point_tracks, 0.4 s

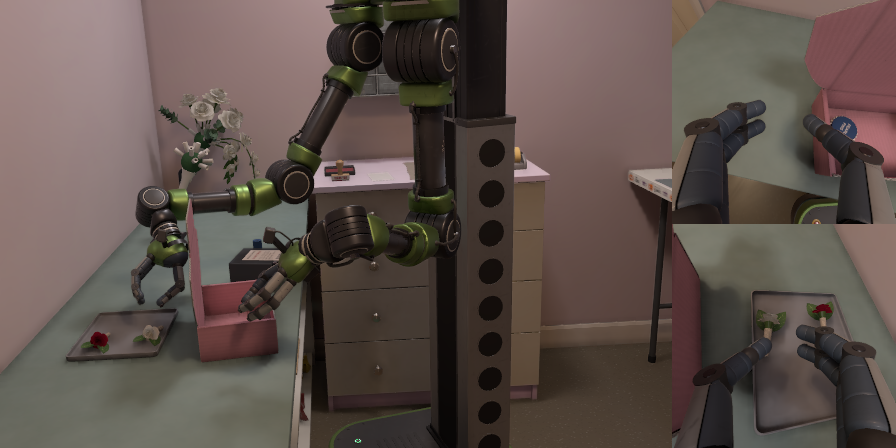R -395 158 1487, -17 82 -55, -98 -21 -1, 26, tips 0 -22 145, 12 21 146, -12 21 146. L -155 143 1250, -74 67 6, -16 -26 95, 40, tips 0 29 145, 12 -27 147, -12 -27 147. Base. Camera 614, -5 -96 -27
0: (167.7, 249.7, 1.553)
1: (161.1, 298.9, 1.487)
2: (140.1, 294.4, 1.487)
3: (0.000, -0.022, 0.145)
4: (0.012, 0.021, 0.146)
5: (-0.012, 0.021, 0.146)
10: (298.0, 258.4, 1.243)
11: (248.0, 296.6, 1.279)
12: (249.5, 308.9, 1.222)
13: (0.000, 0.029, 0.145)
14: (0.012, -0.027, 0.147)
15: (-0.012, -0.027, 0.147)
base: (0.000, 0.000, 0.000)

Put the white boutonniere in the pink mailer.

0: (167.8, 252.9, 1.525)
1: (161.9, 303.7, 1.461)
2: (140.6, 299.3, 1.460)
5: (-0.012, 0.022, 0.146)
10: (298.0, 258.5, 1.243)
11: (247.9, 296.6, 1.279)
12: (249.4, 309.1, 1.222)
13: (0.000, 0.030, 0.145)
14: (0.012, -0.028, 0.147)
15: (-0.012, -0.028, 0.147)
